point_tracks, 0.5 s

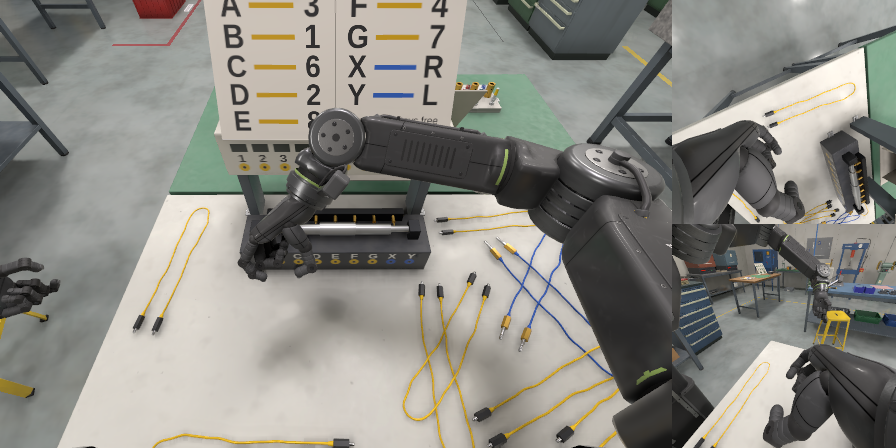R -73 77 428, 11 96 25, -99 11 3, 23, tips 13 15 90, 13 64 91, 5 37 62, -8 34 55, -18 33 50. L -442 79 491, 92 -19 35, 18 -59 -79, 23, tips 13 -15 90, 14 -64 91, 5 -36 63, -8 -34 56, -18 -33 50. Base. Head 0 53. Camera 676, 0 -61 -80
0: (266.4, 192.5, 0.397)
1: (296.8, 277.7, 0.427)
2: (265.4, 280.9, 0.429)
3: (0.013, 0.015, 0.090)
4: (0.013, 0.064, 0.091)
5: (0.005, 0.037, 0.062)
6: (-0.008, 0.034, 0.055)
7: (-0.018, 0.033, 0.050)
10: (-51.0, 294.1, 0.449)
11: (44.7, 267.0, 0.474)
12: (59.4, 279.8, 0.508)
13: (0.013, -0.015, 0.090)
14: (0.014, -0.064, 0.091)
15: (0.005, -0.036, 0.063)
16: (-0.008, -0.034, 0.056)
17: (-0.018, -0.033, 0.050)
base: (0.000, 0.000, 0.000)
head: (-0.002, 0.919)

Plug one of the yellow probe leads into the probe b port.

0: (246.7, 271.2, 0.377)
1: (299.2, 333.1, 0.431)
2: (270.3, 349.4, 0.422)
3: (0.013, 0.014, 0.090)
4: (0.013, 0.064, 0.092)
5: (0.005, 0.037, 0.063)
6: (-0.009, 0.034, 0.055)
7: (-0.018, 0.034, 0.050)
10: (-51.1, 294.0, 0.449)
11: (44.5, 266.9, 0.474)
12: (59.3, 279.8, 0.508)
13: (0.014, -0.015, 0.090)
14: (0.014, -0.065, 0.091)
16: (-0.008, -0.034, 0.055)
17: (-0.018, -0.033, 0.051)
